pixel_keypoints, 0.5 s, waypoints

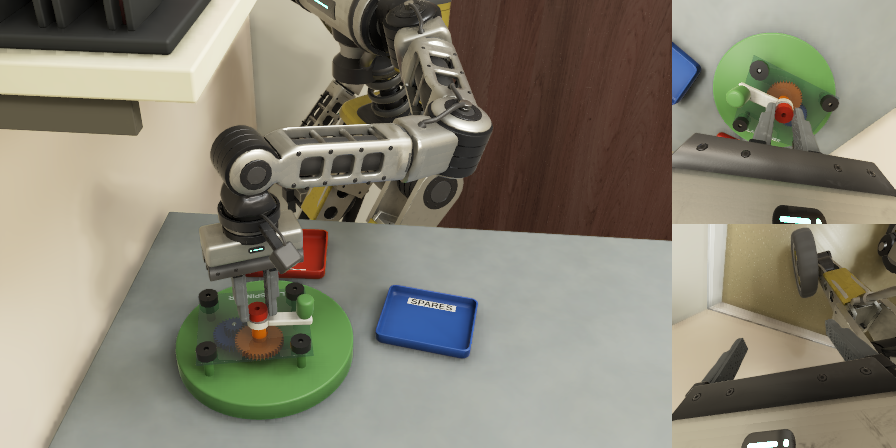R -93 -11 1873, 0 82 58, 45 52 -73, 110. L -98 103 870, 0 82 58, -94 19 -27, 24. Base. Camera 1532, 0 -82 -58

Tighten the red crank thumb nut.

L414504502413617512427625490 B500500500
